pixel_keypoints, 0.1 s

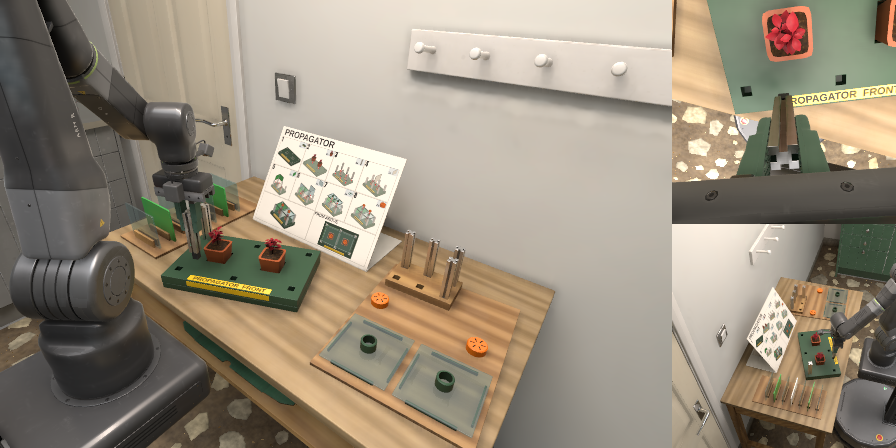R -316 3 847, -3 87 50, 97 15 -21, 20. Base. Camera 600, 4 -87 -50

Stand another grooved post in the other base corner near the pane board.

R325427520331501515339503521 B500500500
